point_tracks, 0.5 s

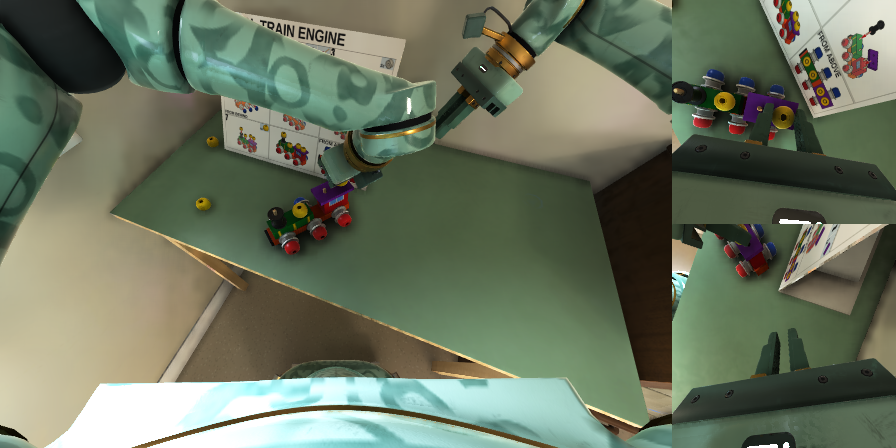R 203 -191 446, -50 52 69, -19 -84 50, 13. L 9 -97 438, -26 7 96, 85 -46 26, 29. Base. Camera 446, 0 -51 -86
0: (497.5, 66.5, 0.363)
1: (440.8, 132.4, 0.438)
2: (433.8, 121.9, 0.454)
10: (362.9, 150.2, 0.322)
11: (349.9, 168.6, 0.444)
12: (328.7, 178.7, 0.431)
base: (0.000, 0.000, 0.000)

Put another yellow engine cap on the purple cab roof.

0: (497.9, 66.5, 0.363)
1: (441.0, 132.5, 0.437)
2: (434.0, 122.0, 0.454)
10: (360.7, 155.7, 0.336)
11: (346.7, 172.8, 0.457)
12: (330.2, 180.8, 0.447)
